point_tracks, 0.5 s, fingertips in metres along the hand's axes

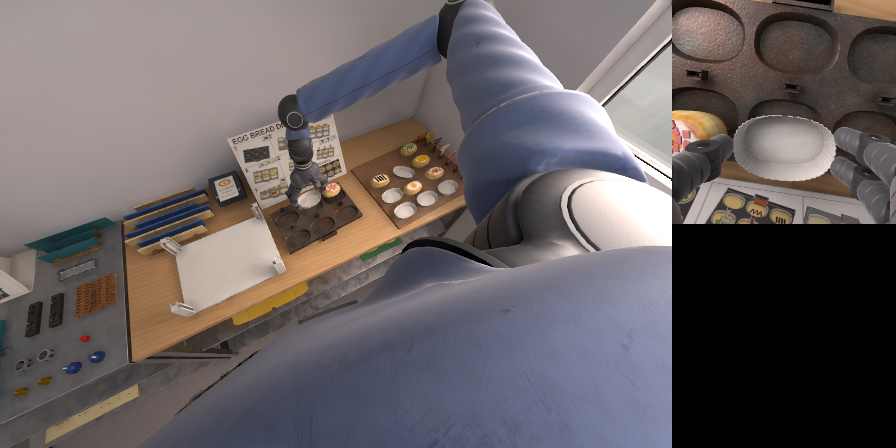R -107 -108 937, 1 49 87, -82 50 -28, 92, tips 0 -59 177, 15 56 178, -15 56 178. Base. Head -31 60. Camera 849, 0 -49 -87
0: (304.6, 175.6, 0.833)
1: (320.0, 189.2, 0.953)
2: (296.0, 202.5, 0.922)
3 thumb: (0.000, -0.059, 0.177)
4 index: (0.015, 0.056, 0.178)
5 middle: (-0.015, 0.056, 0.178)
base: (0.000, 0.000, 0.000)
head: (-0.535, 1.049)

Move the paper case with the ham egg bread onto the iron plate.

0: (279.7, 190.6, 0.814)
1: (297.1, 204.0, 0.931)
2: (274.6, 215.2, 0.906)
3 thumb: (0.000, -0.055, 0.177)
4 index: (0.015, 0.055, 0.178)
5 middle: (-0.015, 0.054, 0.178)
